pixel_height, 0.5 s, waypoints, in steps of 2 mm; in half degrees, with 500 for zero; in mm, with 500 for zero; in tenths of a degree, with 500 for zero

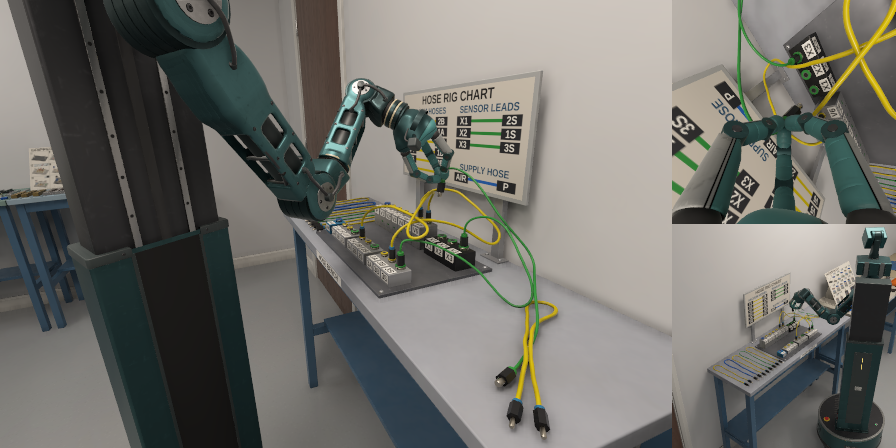R 224 138 765, 54 84 11, -63 31 71, 2, tips 0 -9 151, 9 5 149, -9 5 152. Base. Camera 1230, -2 30 95, 100 6 0

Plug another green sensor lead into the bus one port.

R434205506504497483498t500504498i499500499m506497497 B500500500
